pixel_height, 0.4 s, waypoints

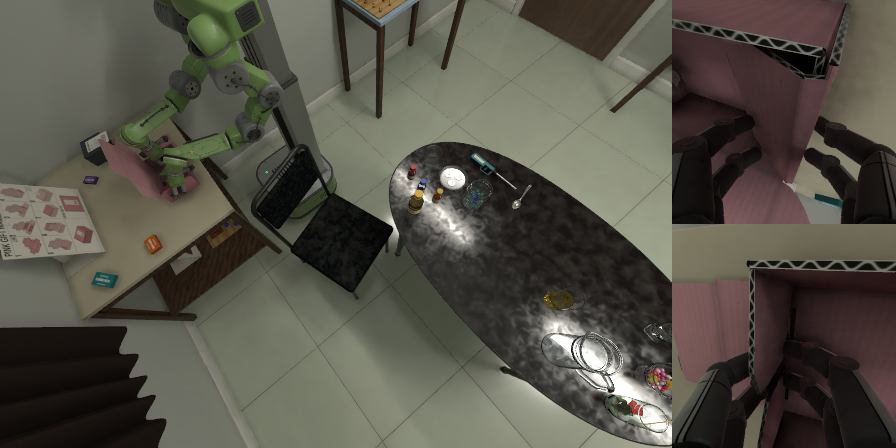R -987 1076 777, -18 97 19, 63 26 -73, 0, tips 19 -7 146, 18 5 144, -18 4 144, -18 -7 146. L -880 1036 590, -61 79 -7, 55 35 -76, 55, tips 19 35 146, 18 -37 146, -18 -31 145, -18 30 146. Base. Camera 1092, -12 93 34, 99 13 0

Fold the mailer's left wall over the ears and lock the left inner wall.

R166159008501500499500t500530479i500465476m500464474r500543466 L172191044471492513478t500489498i500513499m500510498r500490498 B500500500
